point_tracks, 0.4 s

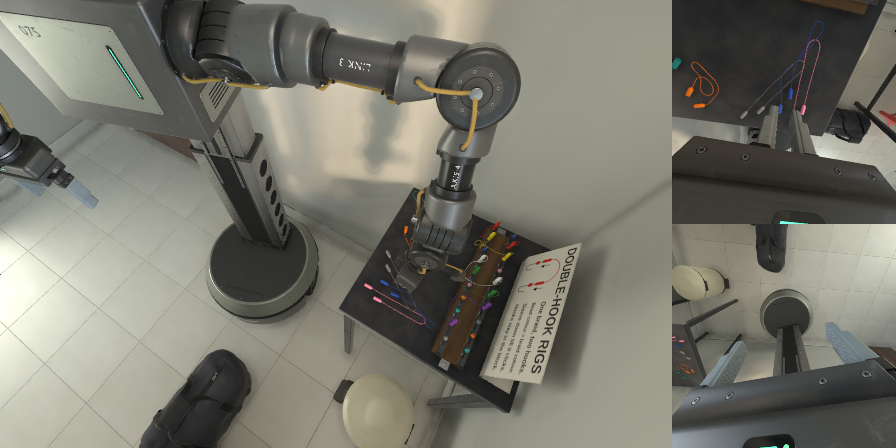R -519 -55 622, 3 49 87, -97 -21 15, 110. L 179 138 828, -3 46 89, -58 71 -39, 18. Base. Camera 1689, -3 -49 -87
0: (4.7, 150.8, 0.518)
1: (91.2, 200.8, 0.613)
2: (33.2, 187.6, 0.632)
10: (418.2, 261.1, 0.721)
11: (402.0, 283.7, 0.821)
12: (409.5, 272.0, 0.835)
base: (0.000, 0.000, 0.000)

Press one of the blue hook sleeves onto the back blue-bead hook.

0: (4.9, 150.9, 0.518)
1: (91.3, 200.9, 0.613)
2: (33.4, 187.7, 0.632)
10: (416.0, 264.7, 0.743)
11: (389.2, 278.3, 0.846)
12: (396.2, 266.8, 0.861)
